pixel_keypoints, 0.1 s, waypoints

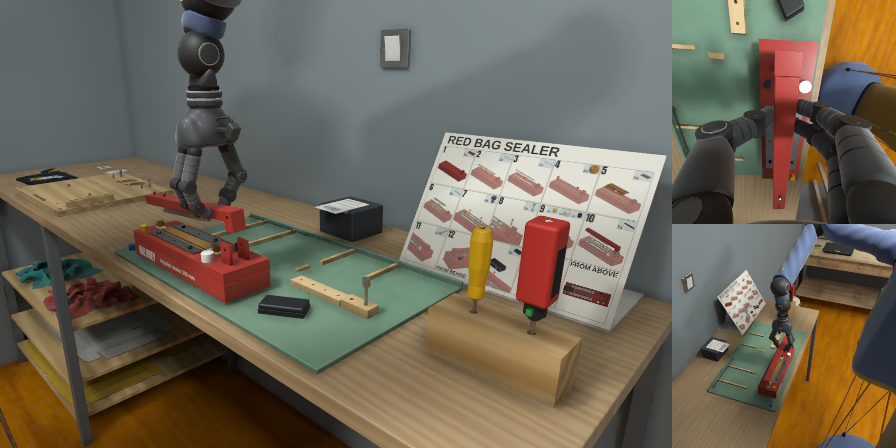R -226 -34 923, 0 95 30, -70 22 -68, 21, tips 0 -22 176, 15 22 178, -15 22 178. Camera 406, 0 -95 -30

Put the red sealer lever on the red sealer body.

R379379500383475498370477508t500529485i500477491m500475489
